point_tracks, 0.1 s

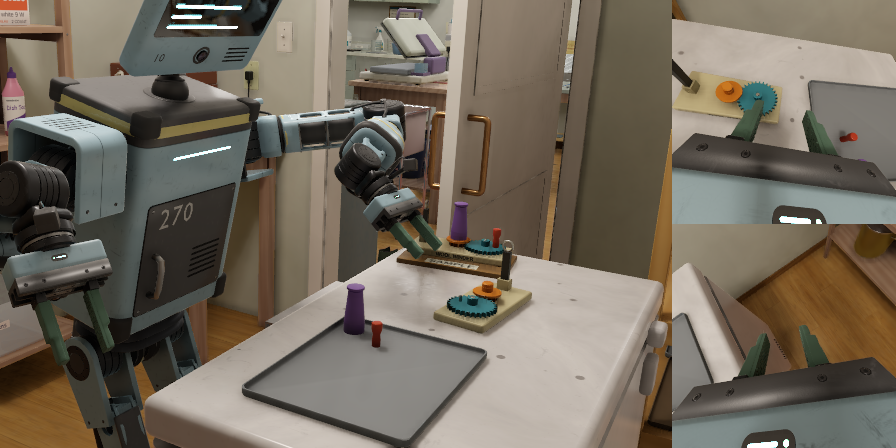R -295 144 890, 40 88 -24, -77 18 -61, 43. L 167 43 1421, 60 74 -30, -63 20 -75, 56. Base. Camera 563, 4 -96 -27
0: (50.8, 254.1, 0.919)
1: (108.2, 338.6, 0.909)
2: (55.9, 353.7, 0.871)
10: (384.7, 198.9, 1.458)
11: (413.4, 250.6, 1.393)
12: (435.2, 241.6, 1.450)
base: (0.000, 0.000, 0.000)

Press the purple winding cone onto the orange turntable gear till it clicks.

0: (51.1, 254.2, 0.919)
1: (108.5, 338.7, 0.910)
2: (56.2, 353.7, 0.871)
10: (367.2, 197.2, 1.442)
11: (387.5, 250.8, 1.372)
12: (415.4, 243.2, 1.422)
